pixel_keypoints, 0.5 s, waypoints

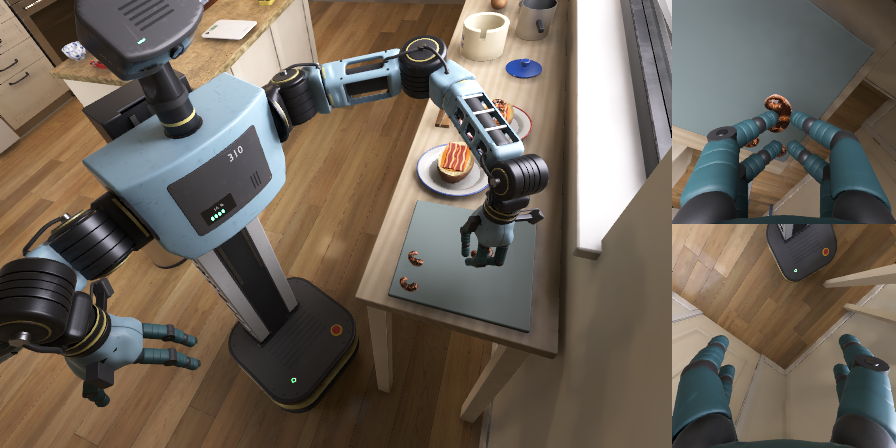R -278 213 543, 12 61 78, 93 -35 13, 112, tips 19 -66 131, 19 66 131, -19 66 131, -19 -66 131. L 290 65 767, -1 63 77, 12 77 -63, 11, tips 19 14 131, 19 -13 131, -19 -9 130, -19 11 130. Base. Camera 788, -12 -61 -78

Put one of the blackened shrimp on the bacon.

R261667501266740500355687501t500500500i500500500m500500500r500500500 L641379671626441660625432648t500499500i500502499m500500500r500500500 B500500500
